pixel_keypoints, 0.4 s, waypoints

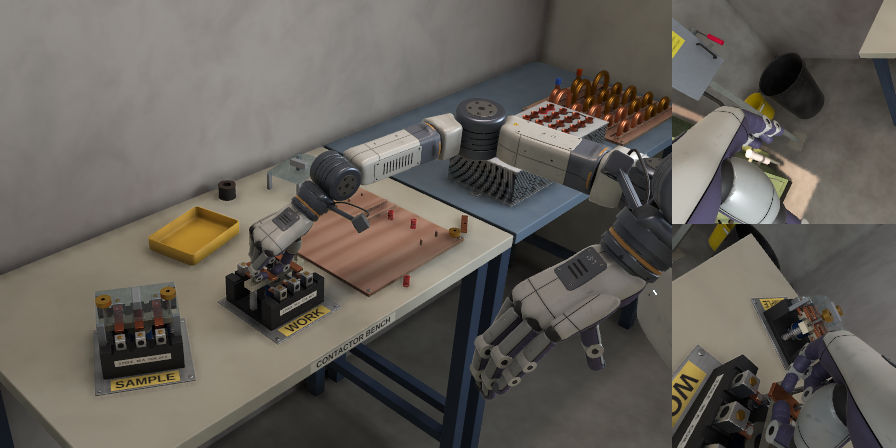R -126 96 1452, -32 78 54, -69 20 -70, 3, tips 18 33 106, 19 58 108, 6 45 63, -10 43 56, -22 42 51. L 197 137 784, -3 86 51, 99 -6 16, 96, tips 15 12 123, 21 -106 124, 4 -106 125, -13 -107 122, -28 -104 102. Base. Camera 904, 3 -86 -51

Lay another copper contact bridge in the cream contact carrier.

R449503501433579500426582502t500505497i501493497m500499500r500499500l500500500 L722556500 B500500500
